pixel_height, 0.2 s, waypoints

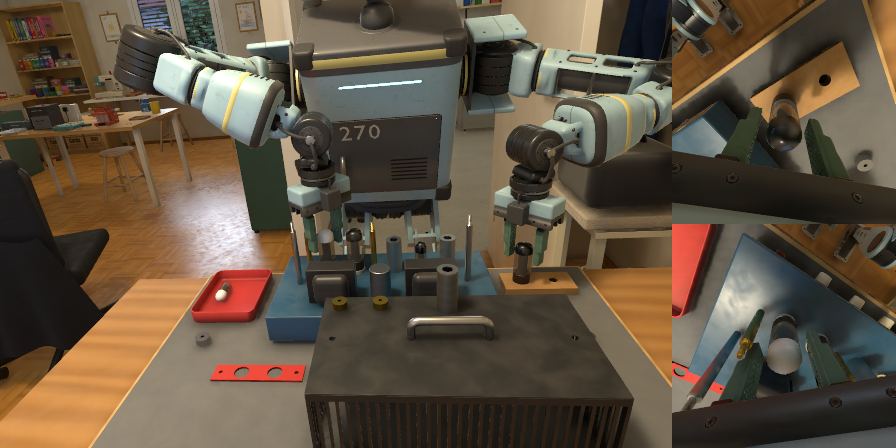R -55 370 747, 0 100 0, 79 0 61, 47. L 321 422 726, 0 100 0, 62 0 -78, 47. Base. Camera 691, -4 41 91, 100 9 0

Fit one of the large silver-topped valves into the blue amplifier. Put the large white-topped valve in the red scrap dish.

R324239321500500500460 L523253268500500499460 B500500500
